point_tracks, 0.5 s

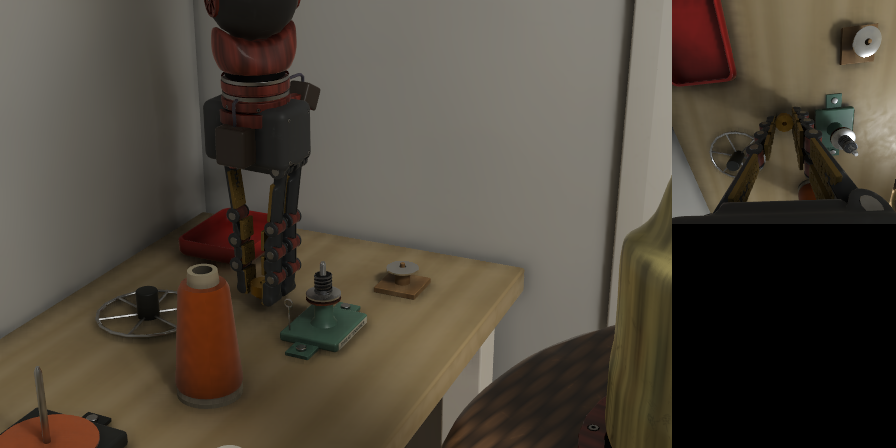R -73 51 1106, 1 93 38, 87 18 -46, 24. Base. Camera 496, -1 -93 -38
0: (257.2, 159.2, 1.061)
1: (242.7, 269.9, 1.116)
2: (280.3, 278.9, 1.096)
base: (0.000, 0.000, 0.000)

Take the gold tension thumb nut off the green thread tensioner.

0: (257.6, 173.3, 1.064)
1: (236.1, 280.8, 1.125)
2: (289.0, 293.7, 1.096)
